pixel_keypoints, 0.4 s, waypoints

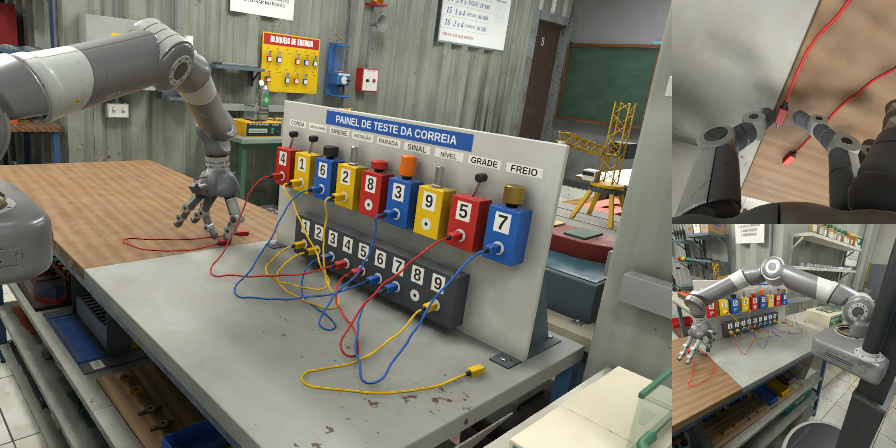R -307 22 1437, -2 96 28, -86 -16 48, 23, tips 0 -24 176, 30 124 157, 0 22 178, -30 122 159. Base. Camera 467, 9 -96 -27

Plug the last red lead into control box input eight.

R383452502392520501378515503t500500500i500500500m500500500r500503497
